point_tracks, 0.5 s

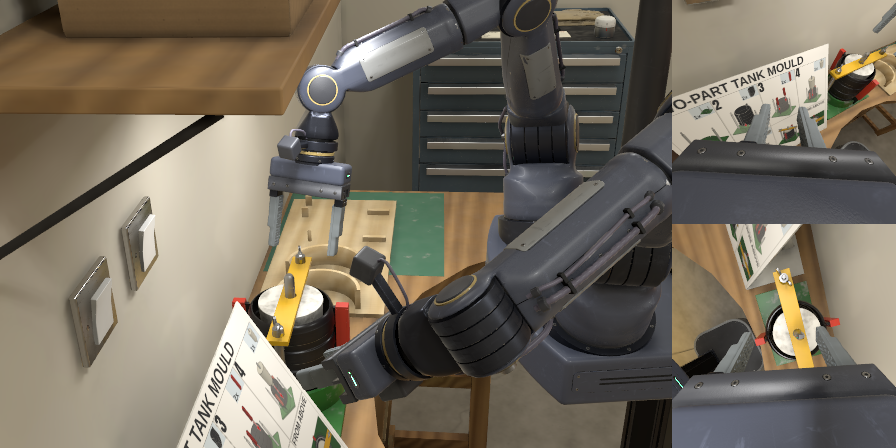R -48 27 1223, -11 98 18, -95 -15 25, 80. L -14 152 879, -61 29 74, 63 -37 68, 34. Base. Camera 1662, -3 -89 -45
0: (310.9, 160.1, 1.202)
1: (334.7, 246.8, 1.210)
2: (270.4, 235.9, 1.236)
10: (397.9, 346.0, 0.791)
11: (338.2, 354.6, 0.897)
12: (305.1, 379.8, 0.861)
base: (0.000, 0.000, 0.000)

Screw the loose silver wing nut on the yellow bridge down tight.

0: (347.2, 129.3, 1.290)
1: (353.3, 211.1, 1.262)
2: (297.8, 196.5, 1.307)
10: (397.9, 346.1, 0.791)
11: (338.1, 354.8, 0.897)
12: (305.0, 380.0, 0.861)
